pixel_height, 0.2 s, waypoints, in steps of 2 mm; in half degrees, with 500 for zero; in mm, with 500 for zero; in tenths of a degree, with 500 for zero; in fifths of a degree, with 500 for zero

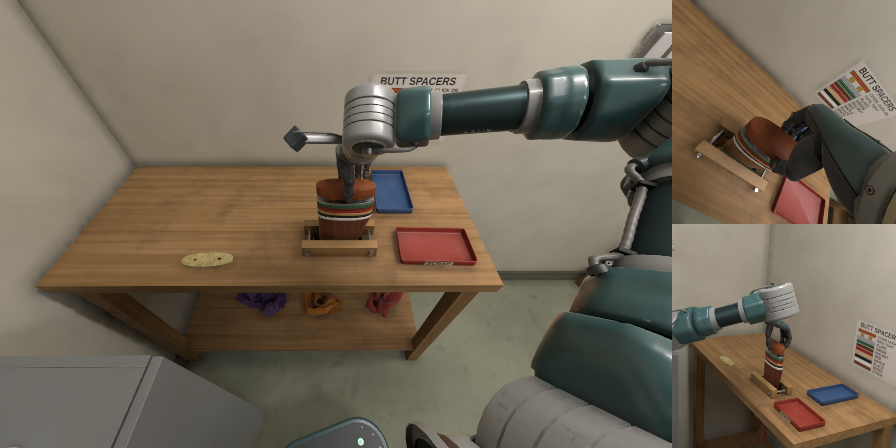R 26 357 422, 3 100 -1, -10 1 100, 37, tips 15 19 125, 22 71 125, 4 70 125, -12 67 122, -28 68 109. Base. Head -18 48. Camera 1367, 0 75 66, 100 -1 0

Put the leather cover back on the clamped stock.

R346188503500500500485t501523494i499486496m500495498r500497499l500500500 B500500500 E500500
